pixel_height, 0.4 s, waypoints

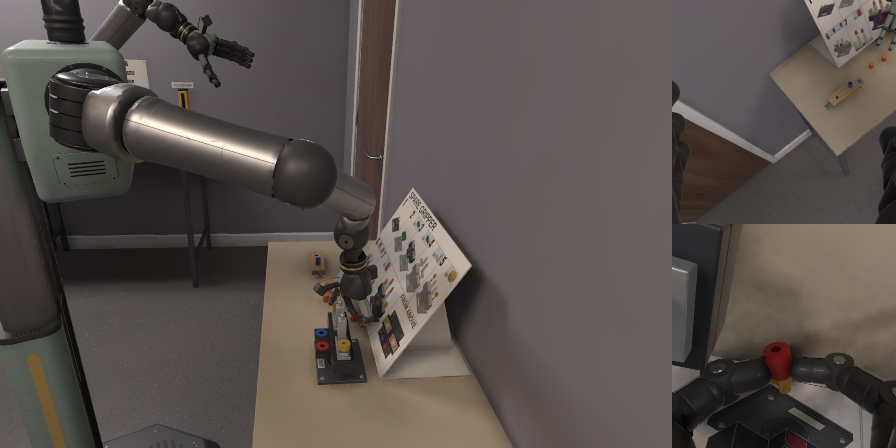R 70 634 866, 10 99 7, -46 -2 89, 9, tips 0 -17 129, 23 89 140, 0 10 131, -23 86 142. L -295 130 1353, 80 57 -21, -47 38 -80, 126, tips 0 76 145, 23 -74 147, 0 -74 147, -23 -74 147. Camera 657, 1 41 91, 100 -3 0

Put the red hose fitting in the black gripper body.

R337297077499461491491t500505498i500494504m500492495r500503498 L231069527500500500500
